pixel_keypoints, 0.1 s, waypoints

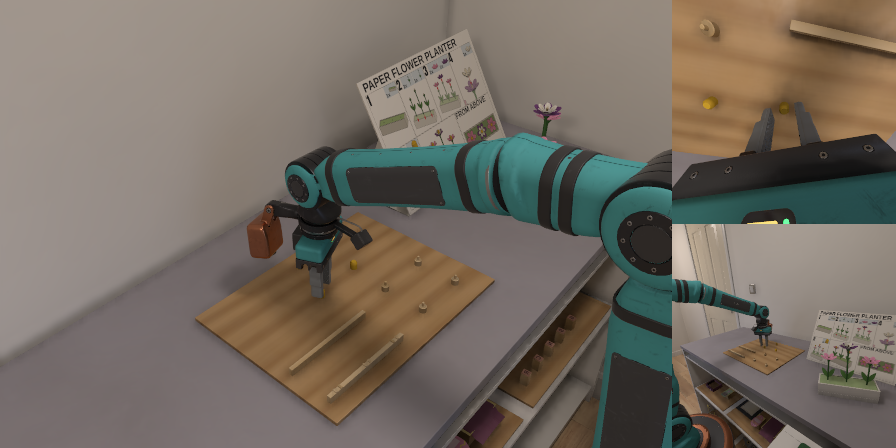R -27 108 1197, 1 81 58, -33 55 -77, 29. Camera 819, -1 -81 -58

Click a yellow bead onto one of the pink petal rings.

R483513505489581505480606505
